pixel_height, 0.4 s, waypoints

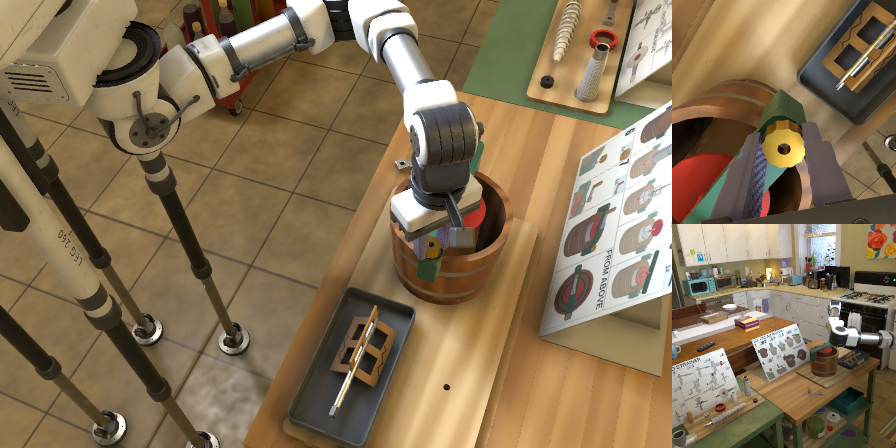R 95 764 516, 0 100 0, -89 0 -46, 27. Camera 987, -4 81 59, 100 5 0

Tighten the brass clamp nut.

R430244223500500500515
